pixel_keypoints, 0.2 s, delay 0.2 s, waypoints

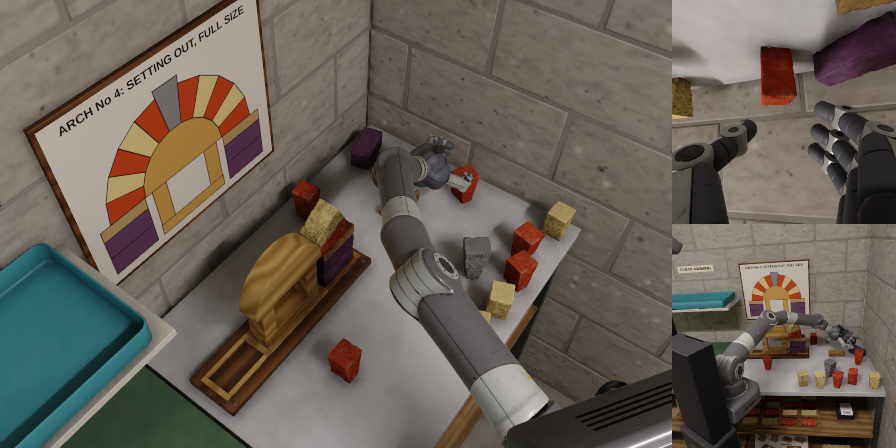R 299 -148 1715, 62 -10 78, -63 -66 41, 67, tips 0 -46 175, 30 44 178, 0 44 178, -30 44 178. Base. Camera 1376, -1 -64 -77

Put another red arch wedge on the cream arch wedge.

R594420508632431505605397507t500500500i500500500m500500500r500500500 B500500501
